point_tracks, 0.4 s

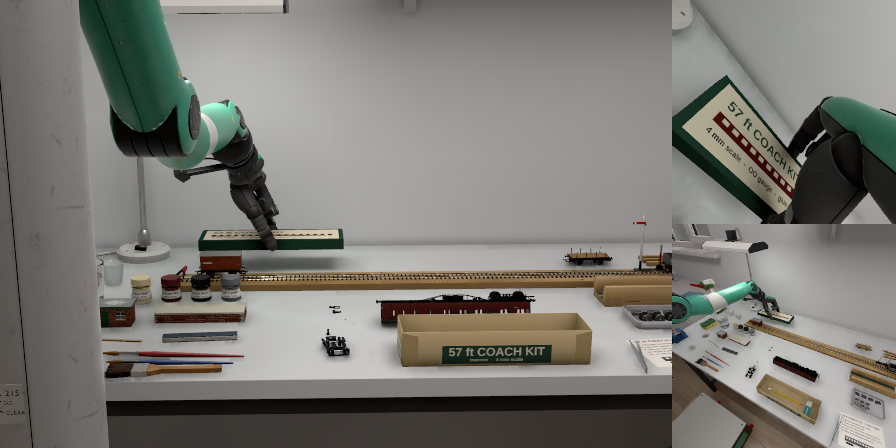R -122 19 1717, 41 88 22, -2 -23 97, 50, tips 21 9 153, 21 106 155, 9 54 84. Camera 480, -1 -97 -23
0: (242.0, 175.8, 1.690)
1: (269.0, 237.6, 1.683)
2: (270.7, 228.5, 1.751)
3: (0.021, 0.009, 0.153)
4: (0.021, 0.106, 0.155)
5: (0.009, 0.054, 0.084)

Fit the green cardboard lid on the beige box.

0: (241.6, 164.5, 1.686)
1: (268.8, 225.4, 1.685)
2: (270.2, 218.6, 1.739)
3: (0.022, 0.018, 0.153)
4: (0.022, 0.098, 0.155)
5: (0.009, 0.055, 0.079)
